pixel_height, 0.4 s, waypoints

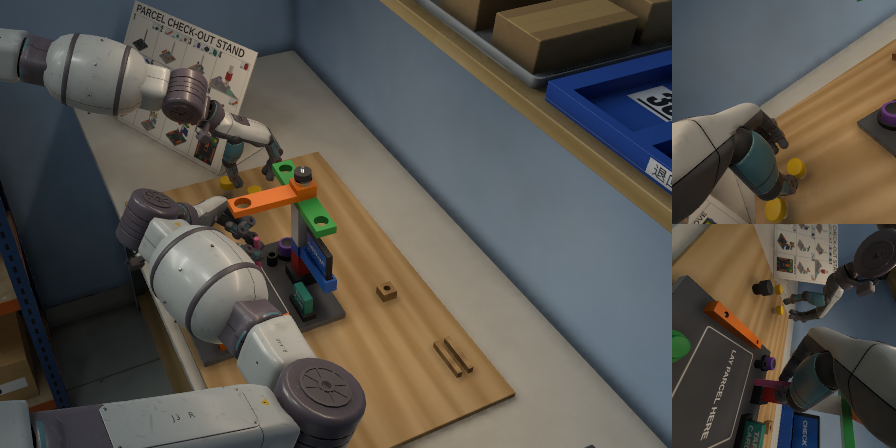R -124 933 1018, 76 65 0, 1 -2 100, 0, tips 22 44 153, 24 71 155, 9 56 79. L -151 972 1291, 4 100 1, -90 4 -44, 49, tips 22 -23 153, 30 -93 155, 6 -93 154. Base. Camera 1057, 2 65 76, 100 -3 0

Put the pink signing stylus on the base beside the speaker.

R266226125500516499500t501507498i501493498m500500500 L253175085500500500499t500500500i500500500m500500500 B500500500
